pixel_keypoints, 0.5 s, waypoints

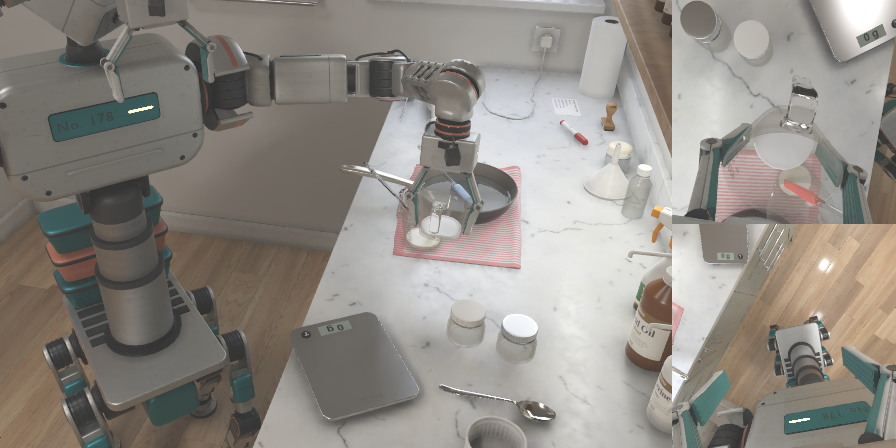R -289 -226 1134, 0 83 56, -85 30 -43, 144. L 203 -2 1287, -4 90 44, -94 -17 28, 98. Camera 859, 0 -83 -56

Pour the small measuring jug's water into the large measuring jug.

R319194500376285501280315499 L596407538564493516619499531
